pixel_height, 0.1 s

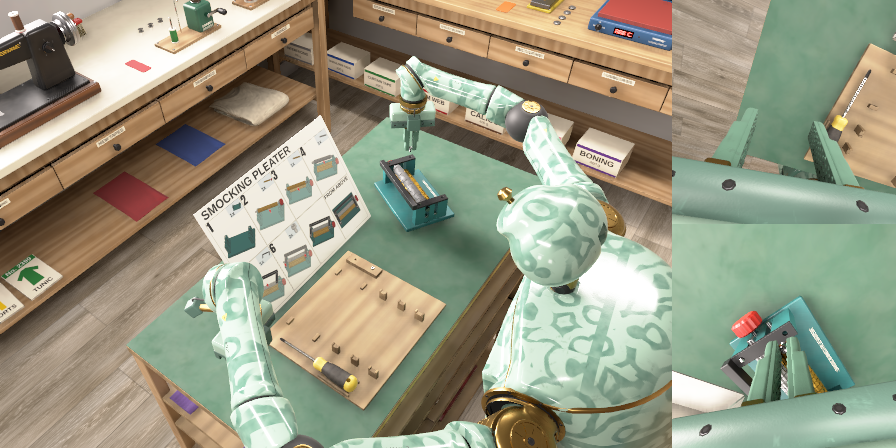R 162 978 1249, 1 100 0, 100 -1 3, 8. L -183 913 561, 0 100 0, 49 0 87, 52. Base. Camera 1097, -3 71 70, 100 4 0

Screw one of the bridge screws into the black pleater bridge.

R410144116501501500492 L251360184 B500500500
